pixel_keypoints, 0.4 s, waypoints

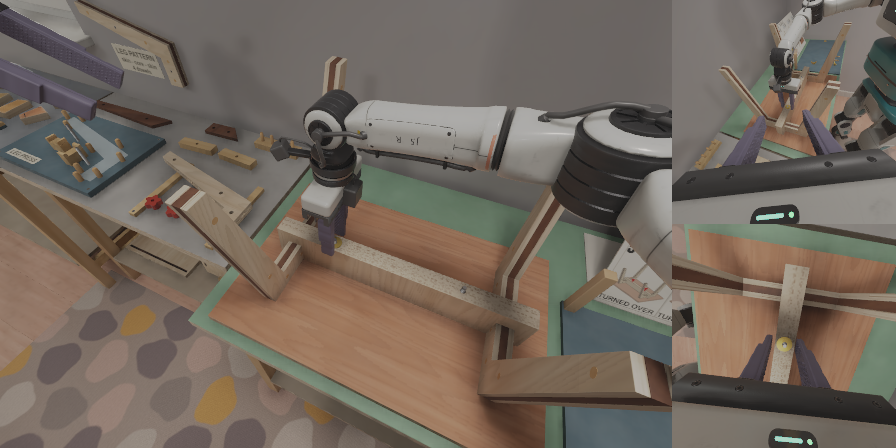R -4 29 605, 0 64 77, 43 -69 58, 41. L -288 -162 374, 82 35 45, 3 76 -64, 66. Base. Head 0 50. Camera 592, 0 -65 -76

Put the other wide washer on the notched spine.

R496453492490538490504501497 L135204500 B500500500 E499500
